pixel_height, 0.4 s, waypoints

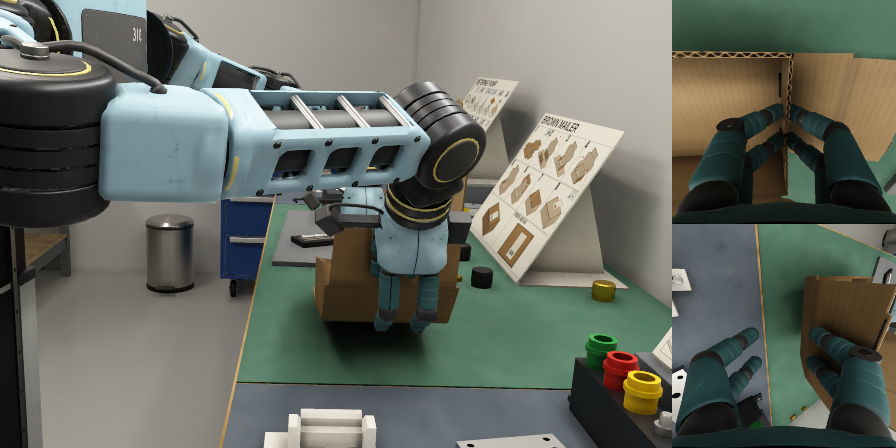R 75 236 720, -3 81 58, -5 -58 81, 51, tips 18 -34 131, 19 34 131, -19 34 131, -19 -34 131. L 54 314 1038, 4 99 -16, -6 16 98, 0, tips 18 7 130, 19 -6 130, -19 -5 130, -19 7 131. Base. Camera 357, 1 22 98, 100 -4 0

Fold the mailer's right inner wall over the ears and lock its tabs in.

R393288117487500499501t500500500i500501500m500500501r500501500 L364279041531500493501t501481489i500530479m500531478r500469480 B500500500
